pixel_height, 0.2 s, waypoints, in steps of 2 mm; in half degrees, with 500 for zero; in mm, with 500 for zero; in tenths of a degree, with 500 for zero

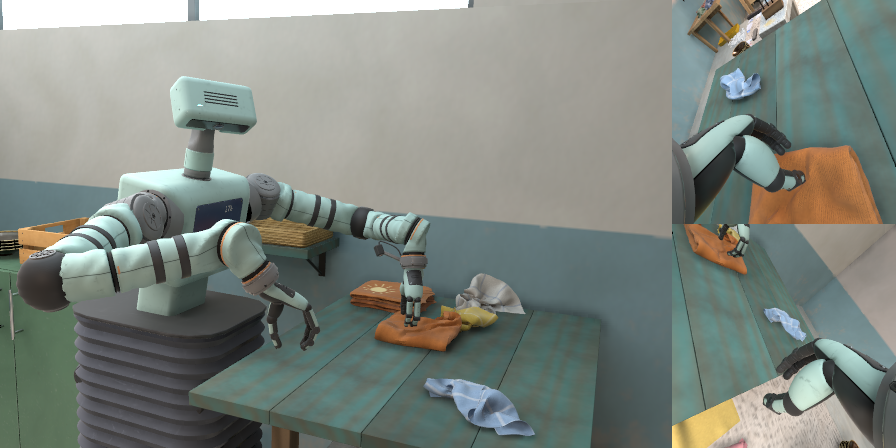R -68 382 1042, 0 100 0, 99 0 11, 31, tips 13 17 104, 18 61 105, 4 61 105. L 178 451 1423, -9 95 30, -18 -31 93, 33, tips 12 -16 105, 18 -62 105, 4 -62 106. Base. Camera 1324, 0 16 99, 100 -3 0

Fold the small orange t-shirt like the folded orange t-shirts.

R290341471500499500501t500500500i500500500m500500501 L407316435491527497499t500500500i500500500m500500500 B500500500
